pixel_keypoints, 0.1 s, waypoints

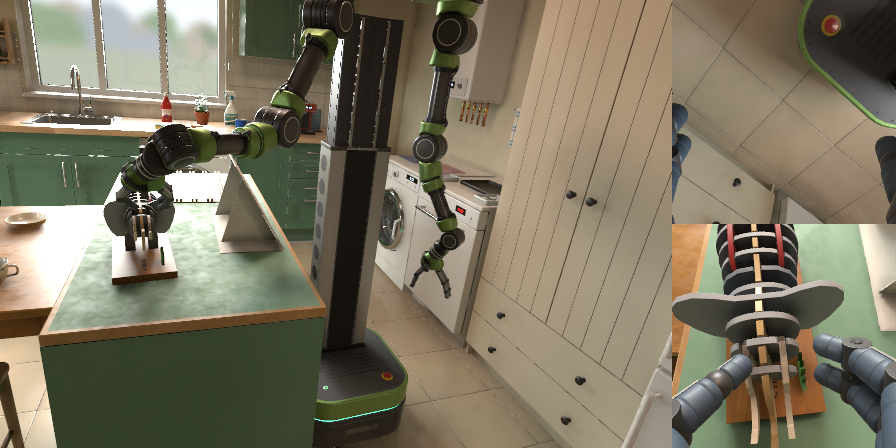R -461 -49 1039, -29 46 84, 92 -11 38, 43, tips 0 -31 145, 12 28 146, -12 28 146. L 370 255 1671, -2 96 29, -82 -18 54, 126, tips 0 75 145, 12 -74 147, -12 -74 147. Base. Camera 1427, 9 -93 -34

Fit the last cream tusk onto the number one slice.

R305420502297468498322465496t500500499i500500500m500500500 L595553500575588500610602500 B500500500
